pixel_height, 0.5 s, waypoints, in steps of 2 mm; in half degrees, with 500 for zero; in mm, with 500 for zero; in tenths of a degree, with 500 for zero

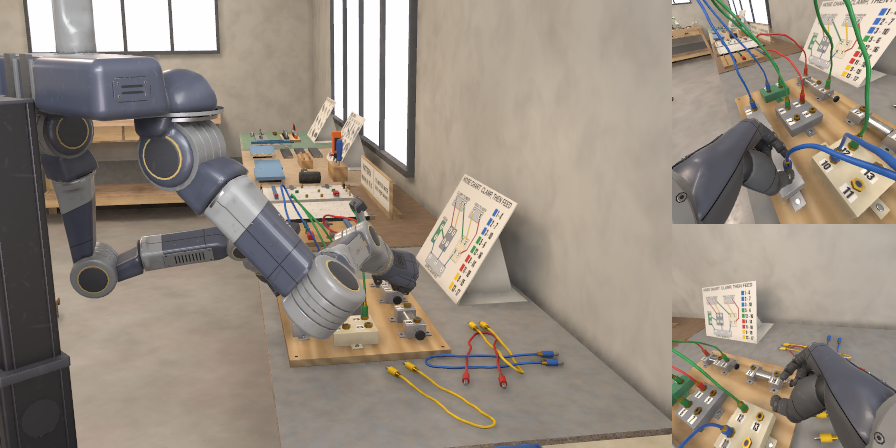R 106 491 1464, -18 68 71, 97 0 24, 14, tips 15 26 125, 15 67 125, 7 44 75, -9 40 66, -22 39 59. L -79 583 1587, 50 87 -5, -5 -3 -100, 7, tips 12 -32 124, 17 -62 126, 7 -45 63, -10 -43 57, -22 -42 51. Base. Camera 1524, 0 25 97, 100 1 0

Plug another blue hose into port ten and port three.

R388279516500500500501t500500500i500500500m500500500r500500499l500500500 L303296476505500552493t503495500i499506500m499502512r500503509l501503509 B500500500
